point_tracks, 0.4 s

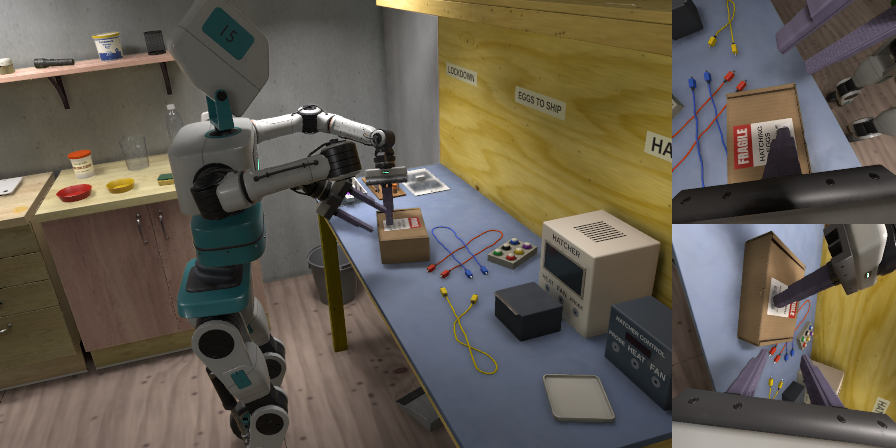R 116 -16 1653, 86 46 22, 51 -78 -37, 60. L 168 -9 1772, 8 100 1, -100 8 6, 0. Base. Camera 859, -9 -90 -43
0: (339.5, 198.3, 1.626)
1: (367.4, 228.2, 1.667)
2: (382.1, 206.8, 1.638)
10: (385.6, 182.1, 1.772)
11: (385.4, 220.5, 1.773)
12: (391.8, 220.0, 1.772)
base: (0.000, 0.000, 0.000)

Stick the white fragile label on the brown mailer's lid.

0: (339.6, 198.6, 1.626)
1: (367.6, 228.4, 1.668)
2: (382.3, 207.0, 1.638)
10: (385.3, 181.0, 1.771)
11: (385.0, 219.4, 1.772)
12: (391.5, 219.0, 1.771)
